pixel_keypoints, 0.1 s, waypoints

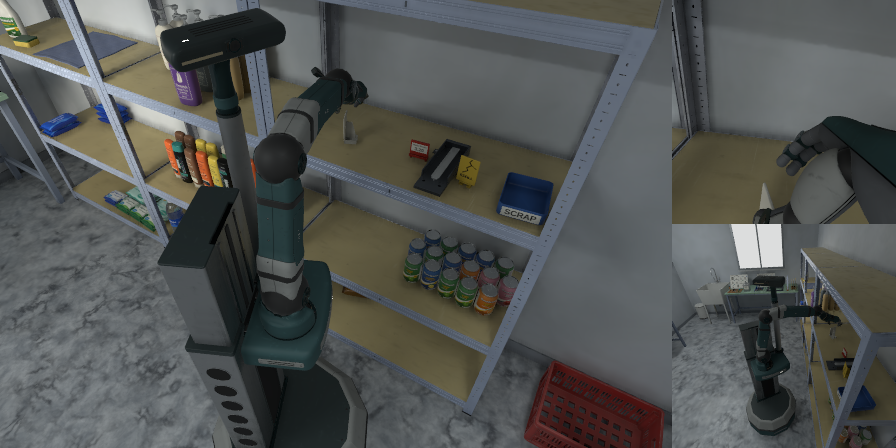R 32 -363 1307, -26 28 92, 78 -51 37, 50, tips 15 14 124, 21 79 125, 4 79 125. Base. Camera 768, -2 -72 -69

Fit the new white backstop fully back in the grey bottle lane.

R521303517499343515519327517t500500500i500500500m500500500 B500500500
